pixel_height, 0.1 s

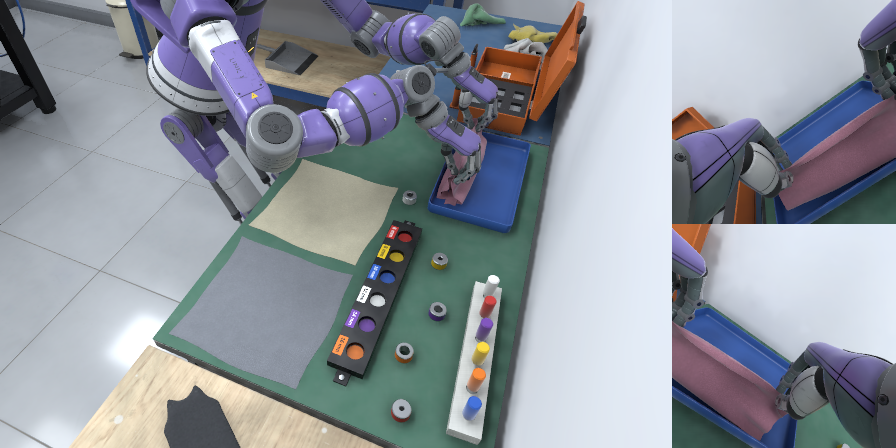R 260 650 763, 8 100 -3, 92 -9 -39, 0, tips 15 43 123, 20 56 125, 4 56 124, -12 52 122. L 333 652 938, 8 100 -3, -92 9 39, 2, tips 16 -41 122, 21 -57 125, 4 -57 124, -12 -53 122. Base. Camera 731, 0 73 68, 100 0 0

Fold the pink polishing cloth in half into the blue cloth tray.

R461175073501501502500t500505498i500495498m500499500r500500500 L477128071501500501498t500495498i500504498m500502499r500499500 B500500500
